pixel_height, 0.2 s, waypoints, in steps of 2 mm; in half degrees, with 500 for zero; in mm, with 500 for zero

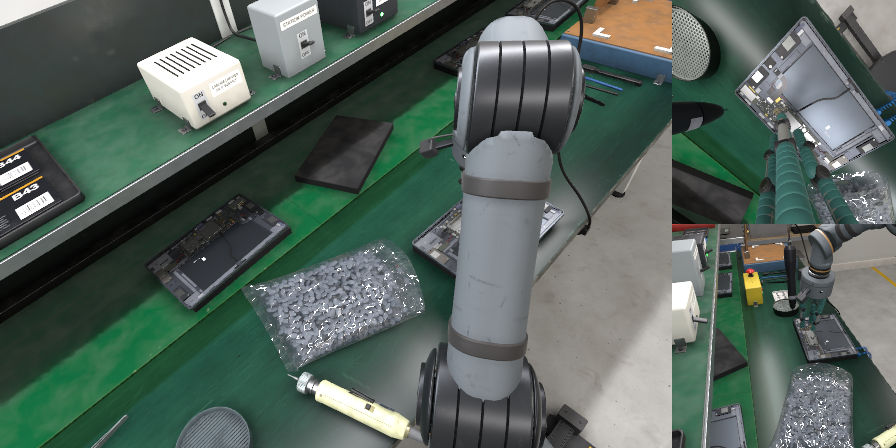R 190 602 583, 6 98 19, 67 10 -74, 30. Camera 1419, -10 74 67, 99 13 0

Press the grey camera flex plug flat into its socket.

R459200408500500500500
